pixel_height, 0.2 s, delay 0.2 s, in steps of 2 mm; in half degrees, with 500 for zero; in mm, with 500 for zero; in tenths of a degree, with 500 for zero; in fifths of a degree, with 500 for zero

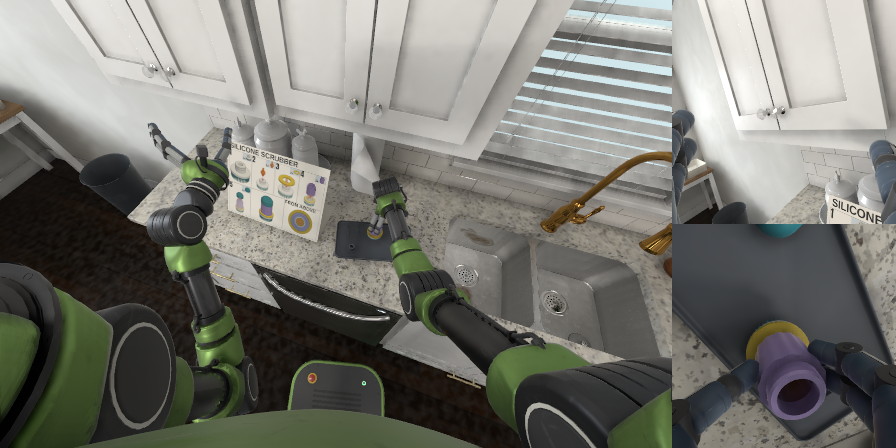R 162 842 536, -12 98 -17, -51 -21 -84, 36, tips 0 -25 144, 12 26 146, -12 30 146. L -319 380 488, -39 -21 90, 83 34 44, 126, tips 0 75 145, 12 -74 147, -12 -74 147. Base. Head 5 57. Camera 1828, 0 84 54, 100 0 0

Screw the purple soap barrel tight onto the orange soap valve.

R377226490500609499485t500529487i500474491m500473492 L193132724i500500500m500500500 B500500500
